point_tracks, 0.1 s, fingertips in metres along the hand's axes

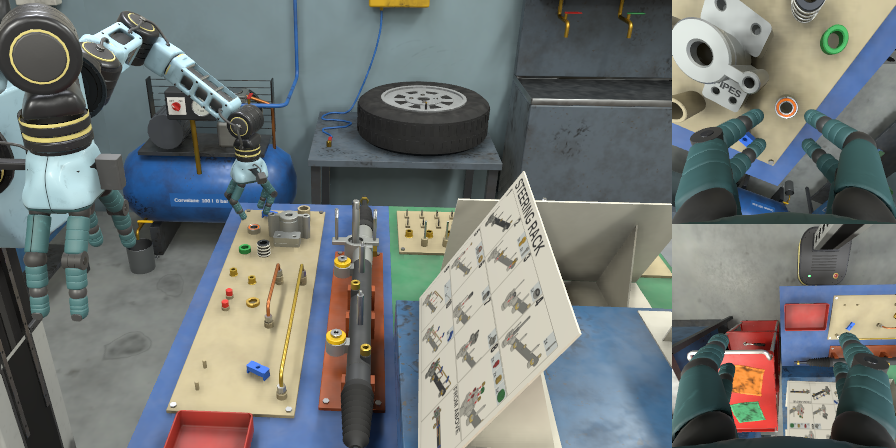R -253 44 648, 0 88 48, 6 -47 88, 112, tips 19 -66 131, 19 66 131, -19 66 131, -19 -66 131. L -204 -37 1548, 0 88 47, -89 22 -40, 41, tips 19 29 131, 19 -29 131, -19 -28 131, -19 29 131. Base. Camera 757, 0 -88 -47
0: (62.6, 157.0, 0.591)
1: (57.8, 304.6, 0.590)
2: (110.5, 234.8, 0.705)
3 thumb: (0.019, -0.066, 0.131)
4 index: (0.019, 0.066, 0.131)
5 middle: (-0.019, 0.066, 0.131)
6 ring: (-0.019, -0.066, 0.131)
10: (247.6, 162.1, 1.492)
11: (239.0, 210.6, 1.535)
12: (262.8, 205.3, 1.560)
13 thumb: (0.019, 0.029, 0.131)
14 index: (0.019, -0.029, 0.131)
15 middle: (-0.019, -0.028, 0.131)
16 ring: (-0.019, 0.029, 0.131)
base: (0.000, 0.000, 0.000)

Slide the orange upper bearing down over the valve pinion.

0: (62.7, 157.1, 0.591)
1: (57.9, 304.8, 0.590)
2: (110.6, 235.0, 0.705)
10: (246.0, 167.0, 1.501)
11: (237.5, 214.9, 1.545)
12: (261.2, 209.7, 1.569)
15 middle: (-0.019, -0.029, 0.131)
